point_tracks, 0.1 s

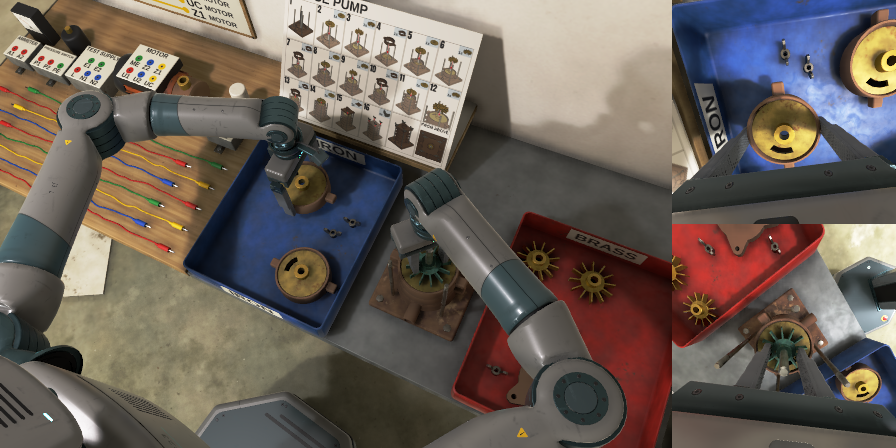R 177 70 1073, 12 42 90, -94 34 -3, 48. L -75 -84 1274, 13 42 90, -43 84 -33, 120. Base. Camera 1980, -12 -42 -90
0: (429.5, 233.9, 0.966)
1: (444.4, 253.2, 1.075)
2: (411.0, 265.6, 1.072)
10: (291.9, 158.1, 1.166)
11: (288.0, 211.4, 1.251)
12: (315.8, 161.1, 1.297)
base: (0.000, 0.000, 0.000)

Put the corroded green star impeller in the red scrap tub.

0: (429.3, 234.1, 0.966)
1: (444.2, 253.3, 1.074)
2: (410.8, 265.7, 1.072)
10: (291.4, 157.1, 1.162)
11: (288.7, 208.8, 1.248)
12: (314.5, 162.0, 1.291)
